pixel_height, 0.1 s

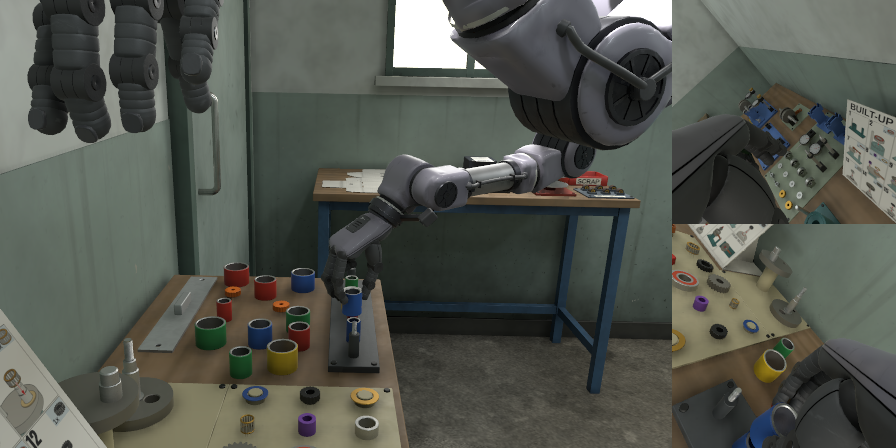R 37 382 905, -3 100 -1, -91 -4 -41, 25, tips 15 26 124, 22 66 125, 5 67 125, -12 43 56, -28 40 51. L -96 20 296, 0 100 0, 22 0 98, 96, tips 15 12 123, 26 -105 124, 5 -106 125, -16 -106 122, -40 -102 103. Base. Camera 484, 1 27 96, 100 -2 0

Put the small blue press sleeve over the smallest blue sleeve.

R354292103500500500485t504537484i499482494m500480491r500500500l500500500 L143097465500500500500 B500500500
